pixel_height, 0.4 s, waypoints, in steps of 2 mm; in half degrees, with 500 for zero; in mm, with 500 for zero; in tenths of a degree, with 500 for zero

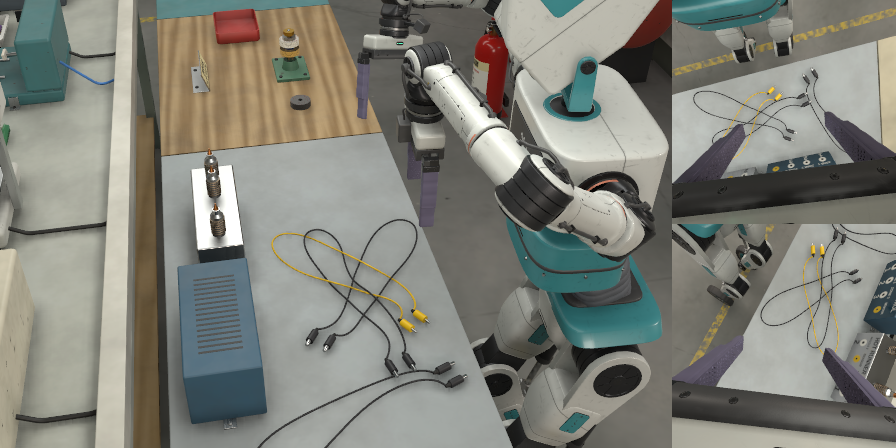R 103 984 1636, -7 93 -36, -85 -24 -47, 128. L 135 895 1203, 0 100 0, 8 0 -100, 128. Base. Camera 2052, -1 62 78, 100 1 0

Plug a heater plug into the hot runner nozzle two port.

R382136501476544470500 L419195578500500500500 B500500500
